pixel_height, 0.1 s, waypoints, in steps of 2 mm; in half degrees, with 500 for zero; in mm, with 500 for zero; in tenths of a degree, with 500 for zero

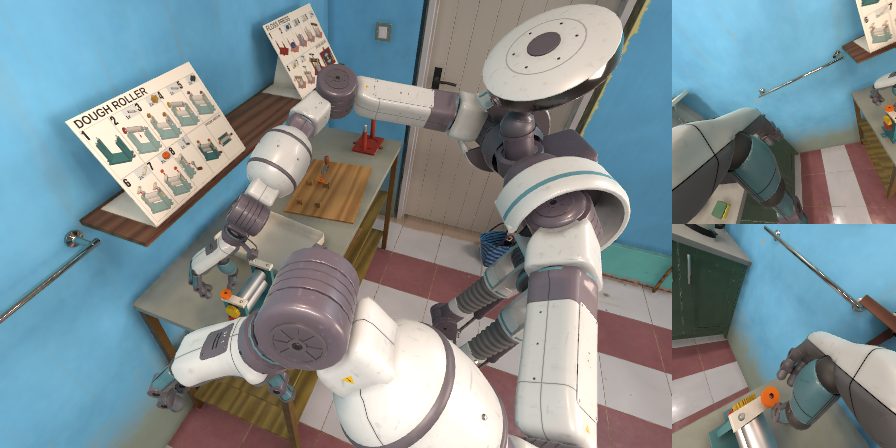R -318 809 641, 0 100 0, -97 0 -22, 39, tips 21 27 153, 34 86 155, 9 86 155. L -137 501 223, 0 100 0, 100 0 -1, 119, tips 21 14 152, 30 -130 154, 6 -130 154. Base. Camera 1796, 0 67 75, 100 0 0

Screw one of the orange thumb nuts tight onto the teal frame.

R217287493500500500496t503504500i500500500m500500500 L231390647500500500500 B500500500
